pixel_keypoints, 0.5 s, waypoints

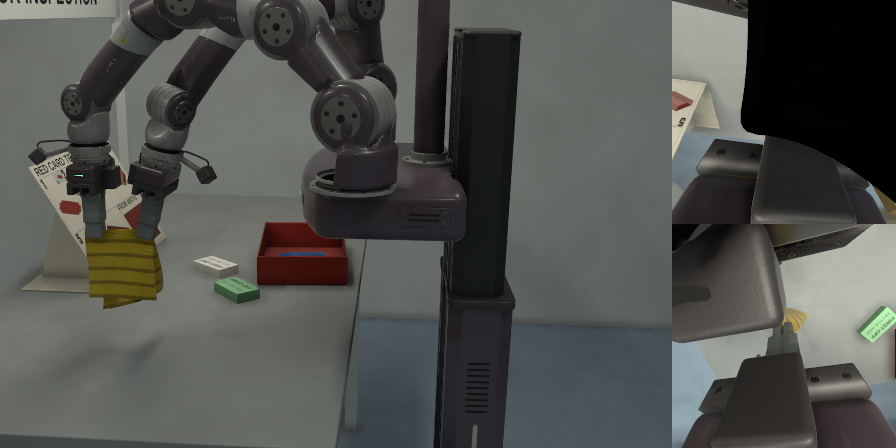R -327 13 1378, -25 93 28, 13 -26 96, 3. L -418 11 1387, -1 96 27, -13 26 -96, 2. Base. Camera 580, 1 -97 -26

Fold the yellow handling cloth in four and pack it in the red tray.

R325411502310511500316505503 L258405502259510500265503504 B455425504
